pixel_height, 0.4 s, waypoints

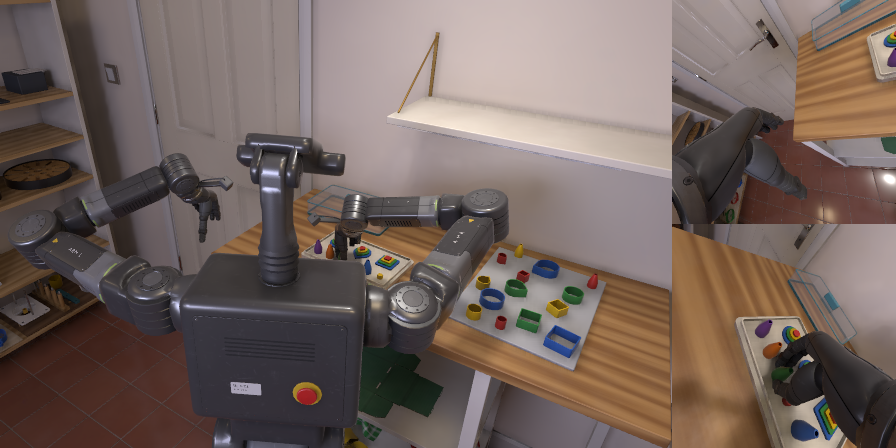R 35 726 1120, 0 100 0, -10 0 99, 17, tips 15 30 124, 24 61 125, 6 62 125, -10 42 56, -22 41 51. L -320 622 1091, 0 100 0, -8 0 -100, 96, tips 15 12 123, 21 -106 124, 4 -106 125, -13 -107 122, -28 -104 102. Base. Camera 758, 1 49 87, 100 -2 0

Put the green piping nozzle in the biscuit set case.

R341255033500500500506t500497500i500504500m500504500r500499500l500500500 L208226136500500500500 B500500500
